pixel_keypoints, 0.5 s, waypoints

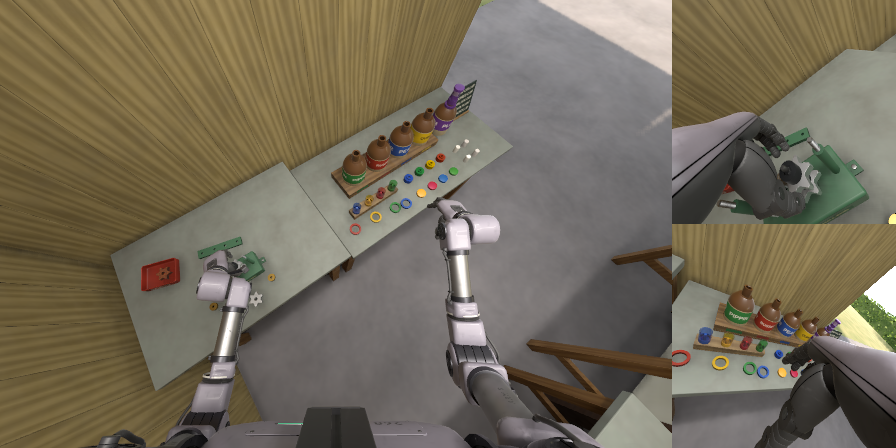R 350 -12 793, 0 36 93, 0 -93 36, 96, tips 15 -12 123, 26 105 124, 5 106 125, -16 106 122, -40 102 103. L -379 151 819, 0 36 93, 58 76 -29, 58, tips 15 -10 124, 24 -83 126, 5 -83 126, -14 -80 122, -35 -81 110. Base. Camera 954, 0 -36 -93

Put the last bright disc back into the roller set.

R613471500 L390588460411609462399577468t500506500i500496500m500494500r500492500l498492499 B500500500
